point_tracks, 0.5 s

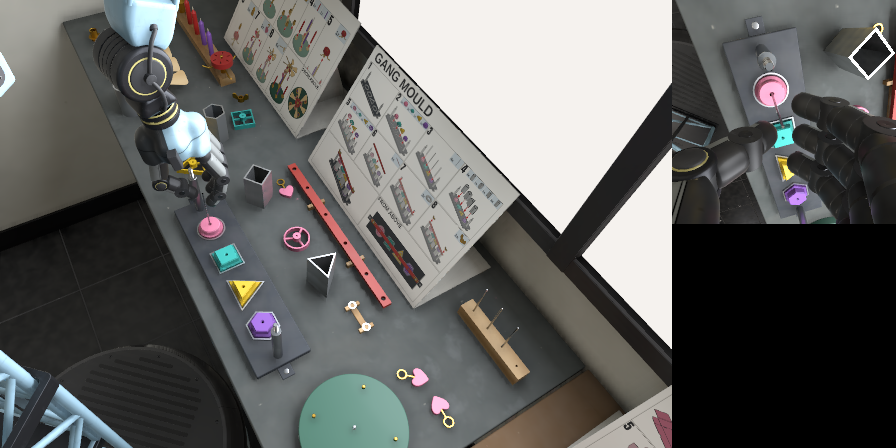R -246 -67 951, 11 55 82, 96 -29 6, 13, tips 0 -18 176, 30 15 178, 0 18 179, -30 15 178. Camera 905, 6 -57 -82
0: (174.2, 140.6, 0.852)
1: (189.7, 188.7, 0.950)
2: (207.3, 183.5, 0.952)
3: (0.000, -0.018, 0.176)
4: (0.030, 0.015, 0.178)
5: (0.000, 0.018, 0.179)
6: (-0.030, 0.015, 0.178)

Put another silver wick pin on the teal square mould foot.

0: (233.7, 149.6, 0.803)
1: (243.5, 199.3, 0.901)
2: (262.4, 193.7, 0.903)
3: (0.000, -0.020, 0.176)
4: (0.030, 0.017, 0.178)
5: (0.000, 0.017, 0.179)
6: (-0.030, 0.016, 0.178)
